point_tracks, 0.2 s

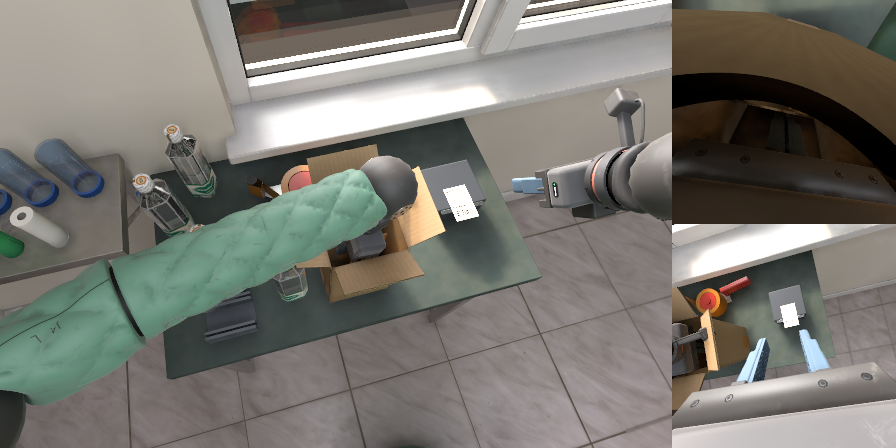R 296 -63 556, -16 -9 98, 97 -23 13, 44. L 11 42 702, -28 44 85, 26 89 -38, 2. Base. Camera 805, 3 -40 -91
0: (606.2, 178.3, 0.438)
1: (516.4, 184.9, 0.552)
2: (555.2, 175.8, 0.560)
10: (363.0, 216.1, 0.600)
11: (342.6, 251.1, 0.698)
12: (339.4, 240.3, 0.707)
base: (0.000, 0.000, 0.000)

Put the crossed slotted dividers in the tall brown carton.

0: (605.8, 178.3, 0.438)
1: (516.2, 184.9, 0.552)
2: (554.9, 175.8, 0.560)
10: (363.0, 216.0, 0.601)
11: (343.6, 254.5, 0.696)
12: (338.5, 236.8, 0.710)
